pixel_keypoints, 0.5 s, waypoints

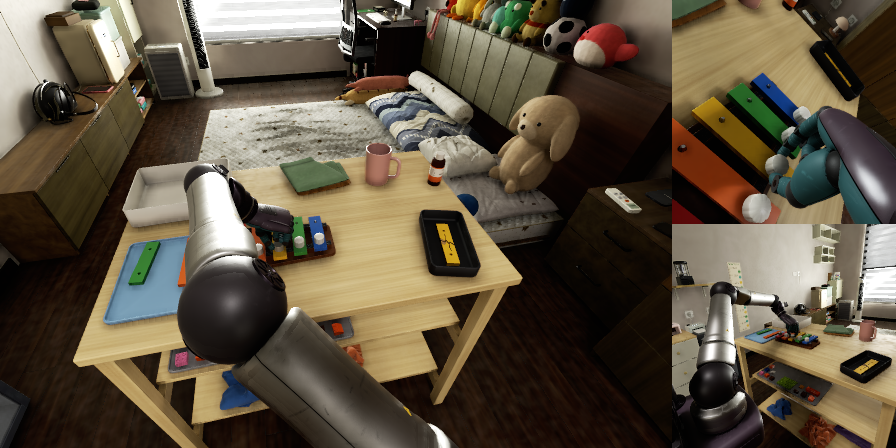R -136 46 776, 0 74 67, 93 -24 27, 9, tips 14 30 124, 16 63 125, 7 45 63, -11 43 56, -22 42 51. Camera 612, 0 -75 -67

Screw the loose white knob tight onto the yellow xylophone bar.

R436469502438529505446528498t507513496i501489497m500500500r500500500l501499501
